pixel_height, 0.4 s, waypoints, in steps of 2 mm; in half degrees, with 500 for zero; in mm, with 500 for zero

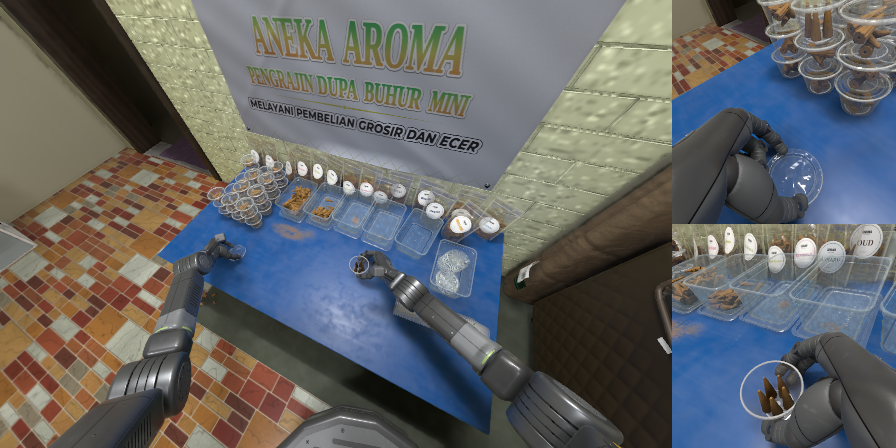R 37 715 325, -67 72 17, 25 0 97, 44, tips 15 15 124, 24 75 125, 6 73 125, -10 41 57, -22 41 53. L -436 720 406, 31 91 28, 66 0 -75, 31, tips 16 -14 124, 16 -77 125, 6 -44 65, -10 -41 57, -21 -40 52. Camera 1027, -6 81 58, 100 7 0

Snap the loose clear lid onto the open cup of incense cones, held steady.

R360266155500500500485t501512499i499493499m500496499r499502499l500501498 L239244180500510500485t500492499i501509499m500499498r499499499l500500499
